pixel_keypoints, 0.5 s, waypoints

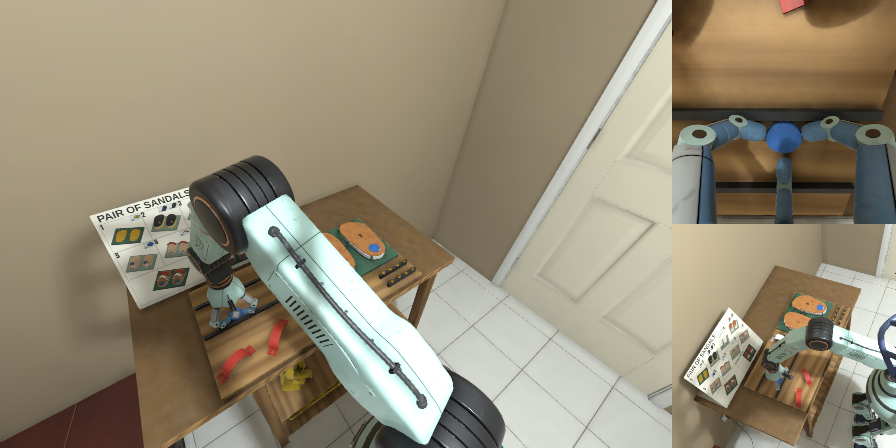R -295 261 804, 1 76 65, -100 5 -5, 44, tips 0 -30 133, 26 14 132, -26 15 133. Base. Camera 737, 0 -76 -65

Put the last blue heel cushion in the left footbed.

R388595502408631501390632502t500503499i498499499m503498498 B500500500
